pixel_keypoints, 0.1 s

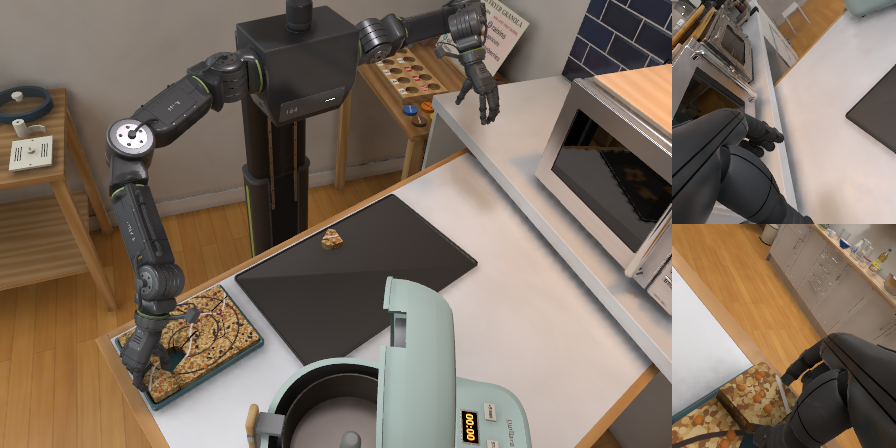R -358 302 1012, 8 76 64, -53 58 -62, 27, tips 13 12 105, 13 65 105, 6 38 54, -9 35 48, -18 35 44. L 340 -284 1287, -5 71 70, -53 -62 58, 81, tips 13 10 103, 18 -89 104, 3 -90 105, -11 -90 102, -24 -88 86. Base. Camera 991, 5 -70 -71

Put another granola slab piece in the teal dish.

R300674506326719501313738511t501507500i501493499m500500500r500500500l500500500 L646264500620316500648345500 B500500500
